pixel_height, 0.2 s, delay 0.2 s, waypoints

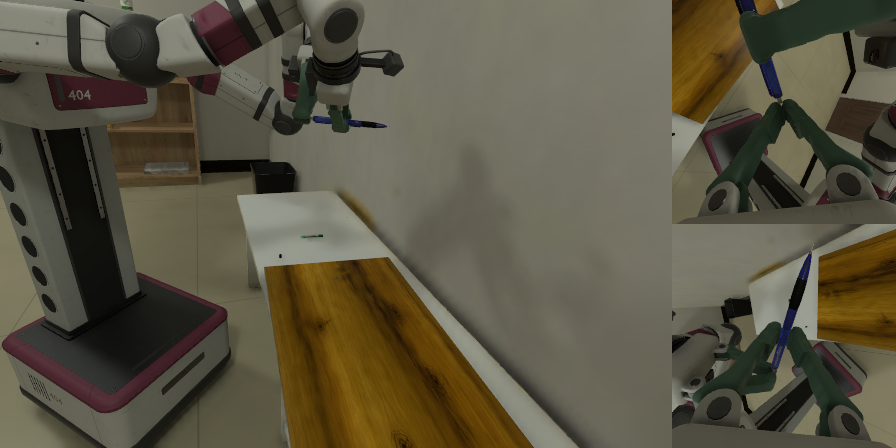R 17 95 636, 13 71 70, -12 71 -70, 9. L -55 95 657, -13 71 -69, -12 -71 -70, 0. Camera 510, 3 43 90, 100 -7 0

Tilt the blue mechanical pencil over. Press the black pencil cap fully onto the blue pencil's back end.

R340118415500500500491 L295113416500500499517
